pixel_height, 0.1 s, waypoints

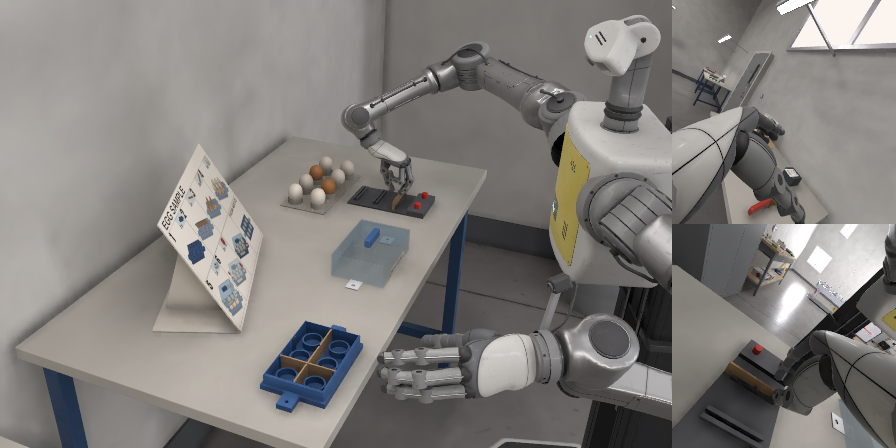R 181 871 1799, 8 100 -3, 91 -8 -40, 13, tips 16 36 134, 25 65 135, 7 66 135, -11 43 71. L 100 563 696, -85 26 46, 52 27 81, 104, tips 9 10 133, 25 -112 135, 7 -113 135, -11 -113 131. Base. Camera 936, 0 48 88, 100 -1 0

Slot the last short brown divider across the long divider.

R396192050500500500501t500500500i500500500m500500499r500501499 L410348373m500500500 B500501500
